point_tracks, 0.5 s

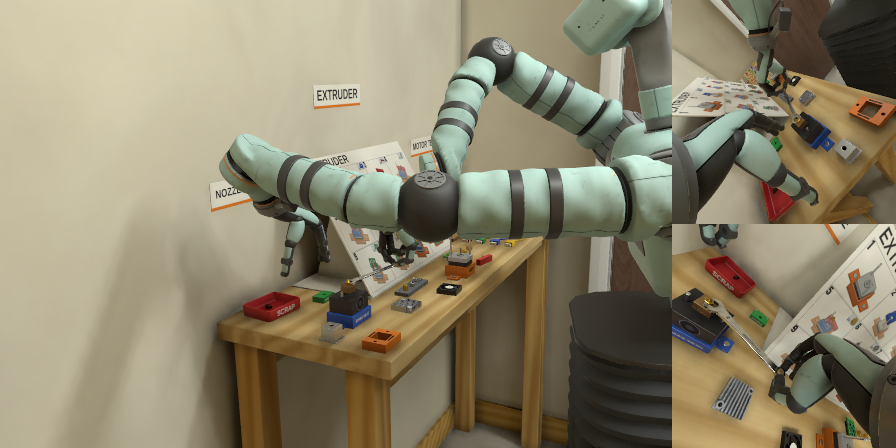R 116 78 1137, 8 98 21, -68 -10 72, 0, tips 15 29 91, 15 49 93, 5 29 64. L -49 65 1006, 4 98 22, -63 19 -76, 81, tips 13 11 103, 18 -88 105, 3 -90 105. Base. Camera 404, -4 -97 -22
0: (393.1, 201.8, 1.112)
1: (400.8, 265.6, 1.130)
2: (392.7, 264.0, 1.144)
3: (0.015, 0.029, 0.091)
4: (0.015, 0.049, 0.093)
5: (0.005, 0.029, 0.064)
10: (301.2, 190.8, 0.980)
11: (284.3, 270.0, 0.968)
12: (324.6, 255.2, 1.044)
13: (0.013, 0.011, 0.103)
14: (0.018, -0.088, 0.105)
15: (0.003, -0.090, 0.105)
base: (0.000, 0.000, 0.000)

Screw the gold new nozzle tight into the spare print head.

0: (393.5, 190.5, 1.124)
1: (401.2, 253.7, 1.142)
2: (392.9, 252.5, 1.155)
3: (0.019, 0.055, 0.070)
4: (0.022, 0.025, 0.070)
10: (301.2, 190.8, 0.980)
11: (284.3, 269.9, 0.968)
12: (324.5, 255.2, 1.044)
13: (0.013, 0.010, 0.103)
14: (0.018, -0.089, 0.104)
15: (0.004, -0.090, 0.105)
